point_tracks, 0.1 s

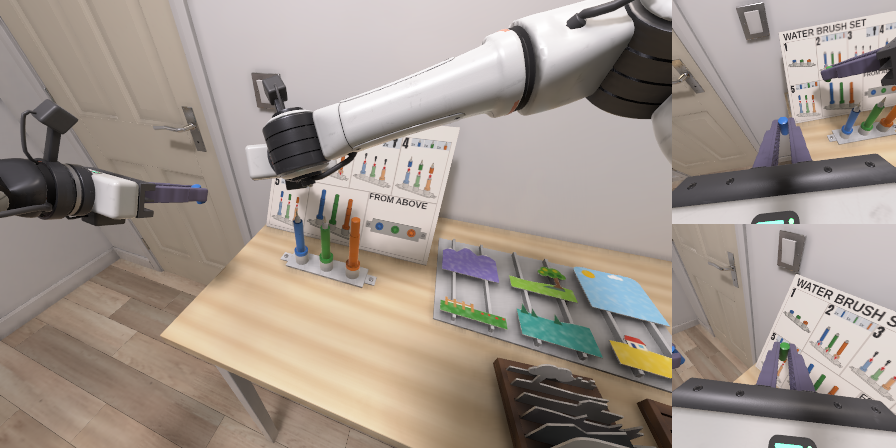R -98 -116 517, -22 -12 97, 97 -16 20, 16. L -267 -58 466, 33 -9 94, 92 24 -30, 16. Base. Head -12 38. Camera 1271, 0 -79 -62
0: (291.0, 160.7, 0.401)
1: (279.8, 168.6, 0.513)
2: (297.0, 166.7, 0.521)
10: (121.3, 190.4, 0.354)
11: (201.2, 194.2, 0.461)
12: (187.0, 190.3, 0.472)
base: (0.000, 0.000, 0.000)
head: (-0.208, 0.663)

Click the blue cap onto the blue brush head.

0: (290.3, 160.8, 0.400)
1: (283.2, 168.2, 0.515)
2: (292.8, 167.1, 0.519)
10: (120.3, 190.6, 0.353)
11: (197.3, 193.4, 0.462)
12: (189.5, 191.2, 0.469)
base: (0.005, 0.000, -0.051)
